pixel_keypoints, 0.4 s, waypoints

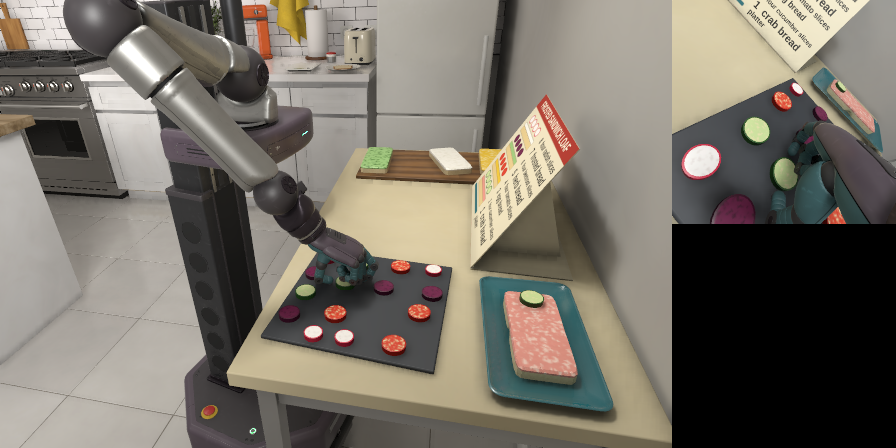R 19 118 865, 4 88 48, 100 -3 -3, 30, tips 15 16 108, 16 78 108, 6 44 74, -10 40 66, -22 39 59. Base. Camera 522, -4 -88 -47

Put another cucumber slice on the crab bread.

R507512503497591503519591503t501503499i500495500m500500500r500500500l500500500 B500500500
